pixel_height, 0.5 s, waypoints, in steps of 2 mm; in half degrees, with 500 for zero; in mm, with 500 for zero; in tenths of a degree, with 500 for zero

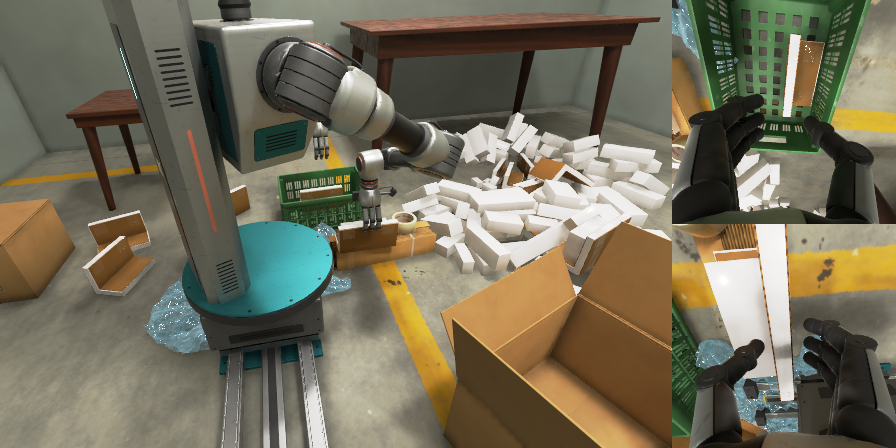R 95 680 1057, 1 100 0, 19 0 -98, 46, tips 0 -33 145, 23 31 147, 0 31 147, -23 31 147. L -90 576 1482, -1 100 -1, -20 1 98, 45, tips 0 32 144, 23 -31 146, 0 -31 146, -23 -31 147. Base. Camera 888, -2 54 84, 100 3 0

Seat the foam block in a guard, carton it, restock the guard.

R367225097500500500496t500503500i500497500m500497500r500496500 L319152156500500500499t500500500i500500500m500500500r500500499 B500500500
